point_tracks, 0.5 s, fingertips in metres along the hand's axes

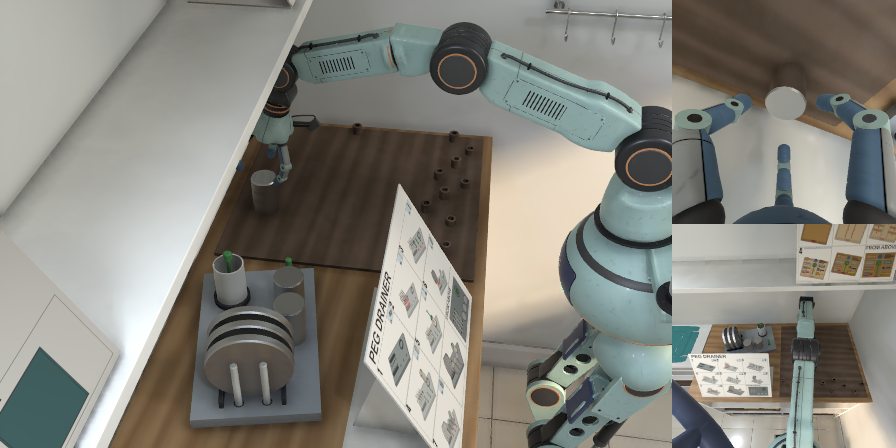R -156 -125 1763, -21 71 67, -29 61 -74, 82, tips 0 -49 147, 42 24 147, -42 24 146. Base. Camera 1148, -2 -77 -64
0: (271.2, 120.0, 1.682)
1: (270.4, 151.5, 1.800)
2: (253.4, 178.0, 1.725)
3 thumb: (0.000, -0.049, 0.147)
4 index: (0.042, 0.024, 0.147)
5 middle: (-0.042, 0.024, 0.146)
base: (0.000, 0.000, 0.000)

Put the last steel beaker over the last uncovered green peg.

0: (272.9, 133.7, 1.704)
1: (271.3, 165.1, 1.819)
2: (256.1, 189.4, 1.751)
3 thumb: (0.000, -0.043, 0.146)
4 index: (0.035, 0.020, 0.146)
5 middle: (-0.035, 0.021, 0.145)
